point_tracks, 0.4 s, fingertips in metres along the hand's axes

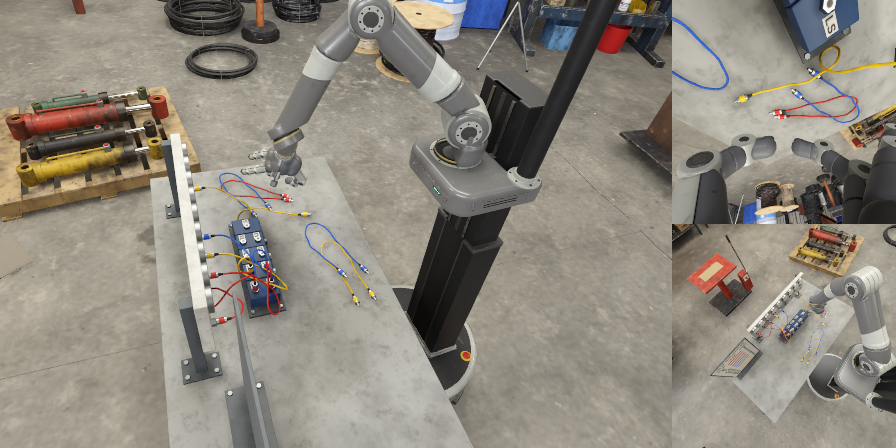R -179 -149 1546, -14 37 92, -93 -37 1, 18, tips 0 -21 158, 30 124 157, 0 19 160, -30 125 157. Base. Camera 1989, 8 -72 -69
0: (282.9, 160.9, 1.435)
1: (286.8, 180.6, 1.545)
2: (276.4, 176.5, 1.546)
3 thumb: (0.000, -0.021, 0.158)
4 index: (0.030, 0.124, 0.157)
5 middle: (0.000, 0.019, 0.160)
6 ring: (-0.030, 0.125, 0.157)
base: (0.000, 0.000, 0.000)

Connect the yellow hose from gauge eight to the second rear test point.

0: (281.7, 167.1, 1.462)
1: (294.4, 187.7, 1.565)
2: (287.9, 180.7, 1.579)
5 middle: (0.000, 0.020, 0.160)
